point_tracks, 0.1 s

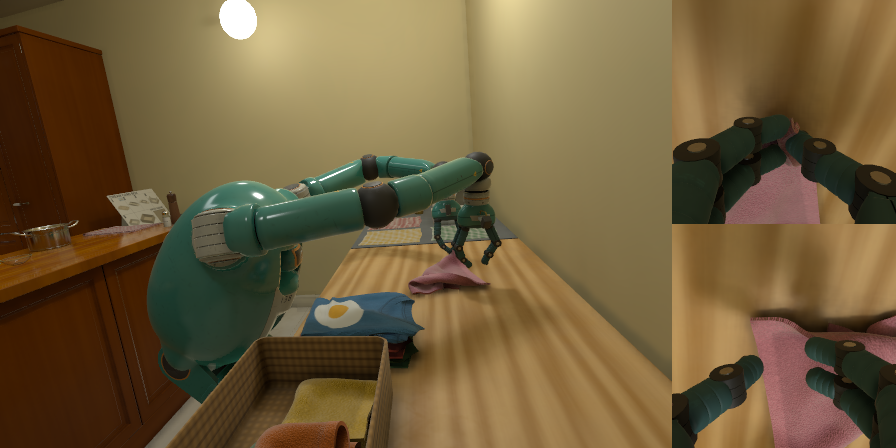R 356 90 920, 9 97 25, -100 8 3, 28, tips 0 -23 145, 12 22 147, -12 22 147. L 353 74 1120, 9 100 -3, 98 -9 -17, 0, tips 0 9 146, 12 -4 146, -12 -5 147. Base. Camera 1156, -12 -98 -18
0: (475.3, 212.6, 0.891)
1: (484.4, 257.8, 0.920)
2: (465.6, 259.3, 0.921)
3: (0.000, -0.023, 0.145)
4: (0.012, 0.022, 0.147)
5: (-0.012, 0.022, 0.147)
10: (445.6, 208.4, 1.123)
11: (452.7, 246.8, 1.118)
12: (446.0, 247.3, 1.121)
13: (0.000, 0.009, 0.146)
14: (0.012, -0.004, 0.146)
15: (-0.012, -0.005, 0.147)
base: (0.000, 0.000, 0.000)

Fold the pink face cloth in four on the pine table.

0: (479.1, 218.3, 0.901)
1: (487.1, 262.9, 0.931)
2: (468.5, 264.2, 0.931)
10: (445.6, 208.4, 1.123)
11: (452.7, 246.8, 1.118)
12: (445.9, 247.3, 1.121)
13: (0.000, -0.008, 0.137)
14: (0.012, 0.008, 0.140)
15: (-0.012, 0.009, 0.140)
